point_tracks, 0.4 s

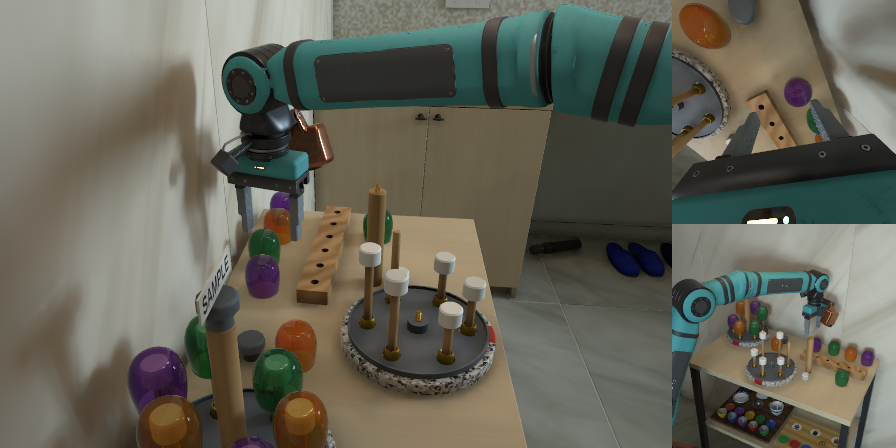R -98 5 851, 0 88 47, -93 -16 32, 71. Camera 1316, 0 -88 -47
0: (265.8, 151.6, 0.795)
1: (298.0, 231.1, 0.836)
2: (244.4, 221.1, 0.865)

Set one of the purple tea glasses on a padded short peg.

0: (254.0, 176.3, 0.829)
1: (285.1, 251.5, 0.871)
2: (234.0, 240.9, 0.900)
